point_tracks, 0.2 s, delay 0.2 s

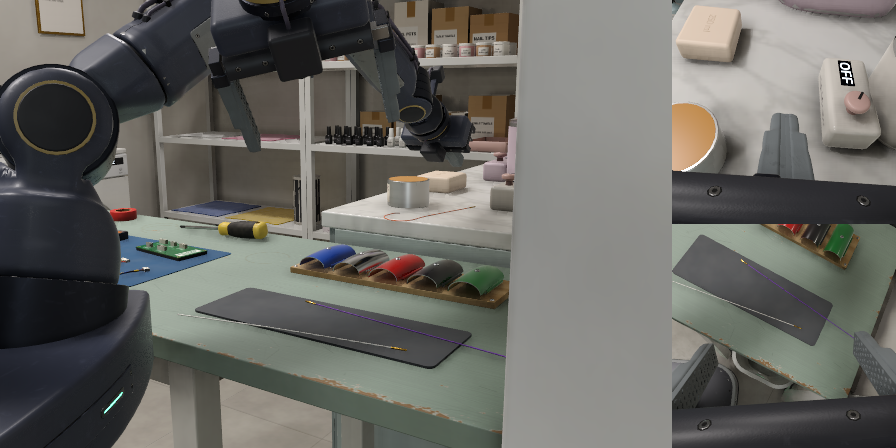R -13 -89 557, 20 63 75, 98 -20 -9, 110. L 216 -117 1183, 47 37 80, 84 10 -54, 0. Base. Camera 279, -1 -98 -21
0: (283.1, -7.8, 0.466)
1: (245.5, 134.9, 0.562)
2: (394.7, 102.0, 0.551)
10: (431.7, 125.7, 1.086)
11: (460.3, 158.2, 1.177)
12: (449.9, 157.7, 1.188)
base: (0.000, 0.000, 0.000)

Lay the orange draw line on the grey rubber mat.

0: (282.8, -7.9, 0.467)
1: (245.2, 134.7, 0.563)
2: (394.4, 101.9, 0.551)
10: (427.9, 121.8, 1.087)
11: (460.0, 163.7, 1.166)
12: (440.6, 162.1, 1.187)
